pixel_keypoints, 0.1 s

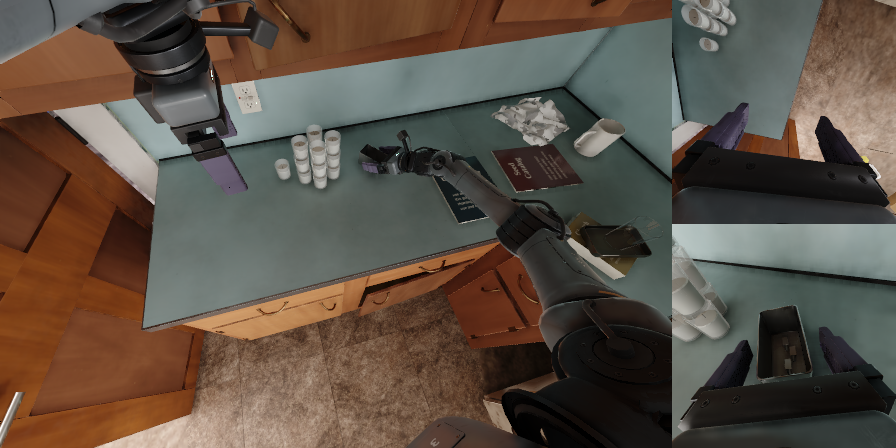R 141 -241 922, -66 -27 70, 65 -66 37, 94. L -147 -94 345, 2 45 89, 30 85 -43, 94. Base. Camera 730, 0 -49 -87

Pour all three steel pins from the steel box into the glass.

R562406514525415513543389512 B500500500
